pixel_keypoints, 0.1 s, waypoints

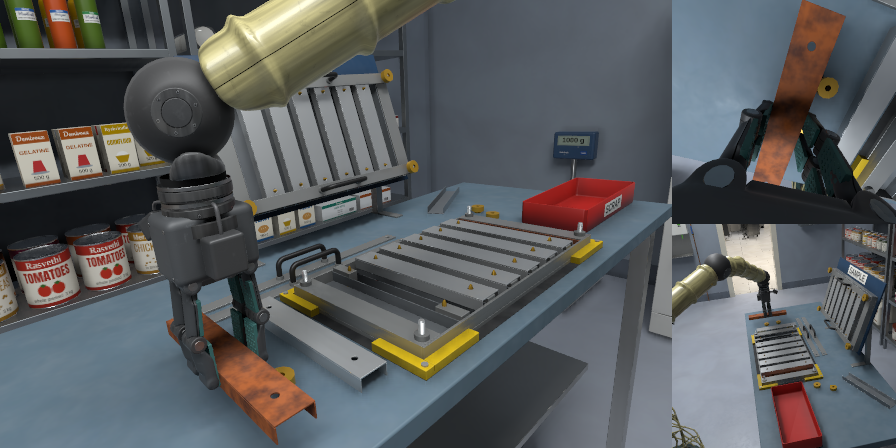R -110 126 419, 9 95 29, 76 -25 60, 39. Base. Camera 295, -8 -95 -29

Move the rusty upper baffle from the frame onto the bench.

R348568474346755482393719471 B500500500
